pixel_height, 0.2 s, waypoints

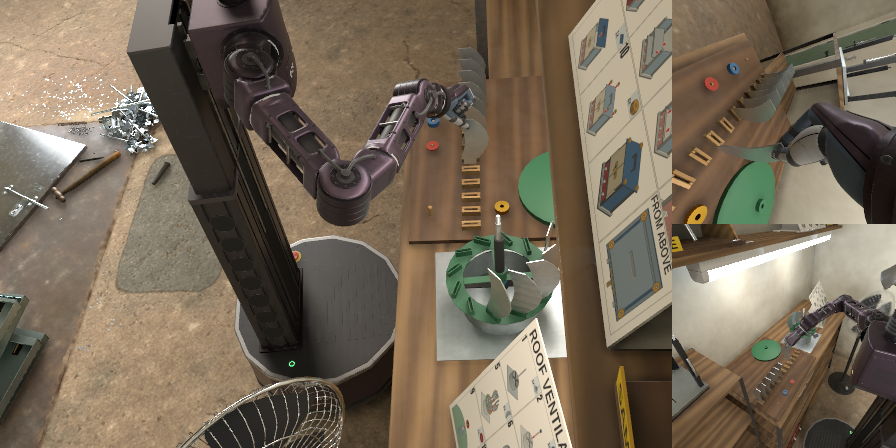R 58 1174 1166, 48 87 -9, 20 -1 98, 0, tips 12 33 105, 14 42 105, 5 37 55, -8 35 49, -18 34 44. Base. Camera 1356, -14 77 62, 98 18 0

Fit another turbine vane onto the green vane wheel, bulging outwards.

R464133213501519500500t501510497i501494498m500500500r500501499l501499500 B500500500
